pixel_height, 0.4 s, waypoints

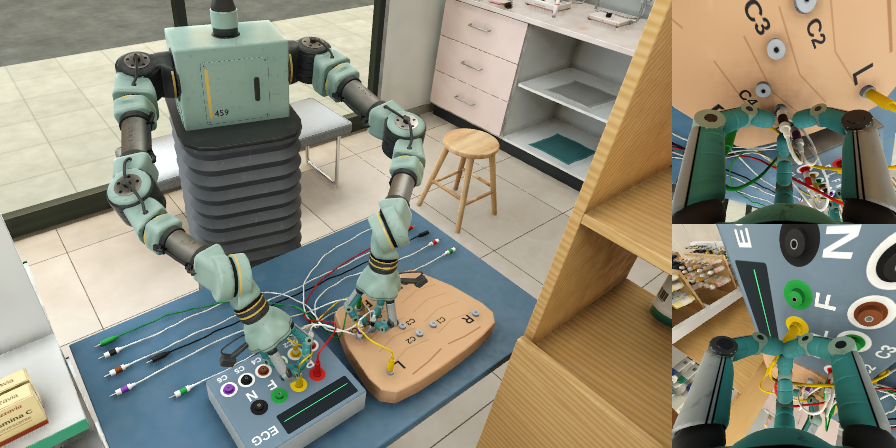R -43 831 610, 51 83 -23, -3 28 96, 1, tips 0 -9 133, 6 3 130, -8 6 134. L 111 858 764, -7 99 -14, 59 -7 -80, 23, tips 0 19 133, 17 -10 133, -17 -9 133. Base. Camera 929, 2 61 79, 100 -4 0

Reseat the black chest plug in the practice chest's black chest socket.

R296373094500500500499t500510494i493496495m512492490 L371322070500500500491t500495500i496502500m505502500 B500500500
